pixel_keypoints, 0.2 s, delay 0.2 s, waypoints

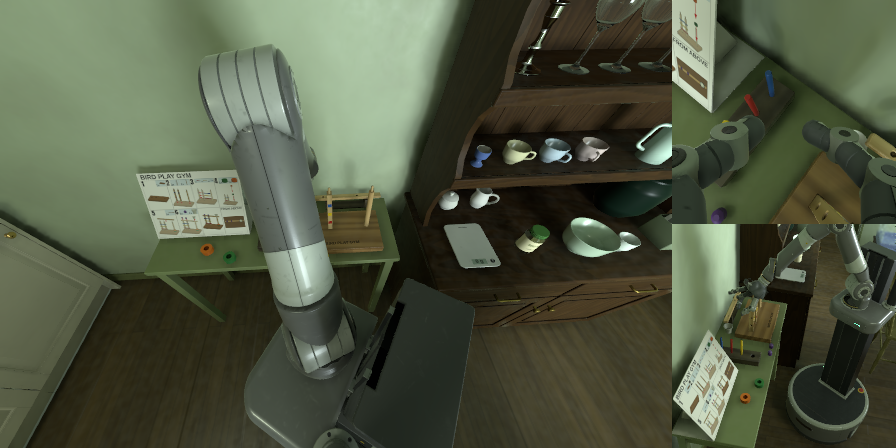R -219 -153 931, -44 9 90, 77 -49 42, 31, tips 0 -29 175, 30 124 157, 0 26 178, -30 125 157. Base. Head -62 52. Camera 1693, 0 -61 -79

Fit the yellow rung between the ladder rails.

R443446524432457525441451519t500500500i500500500m500500500r500500500 B500500500 E500500
